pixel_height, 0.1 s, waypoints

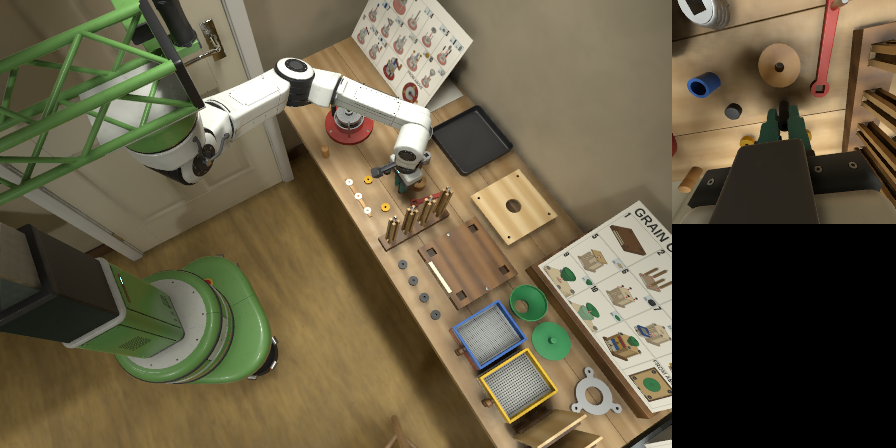R 148 1152 575, 0 100 0, 49 0 -87, 15. Base. Camera 1203, -4 93 37, 100 4 0

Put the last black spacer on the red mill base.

R403175103500500500485 B500500500
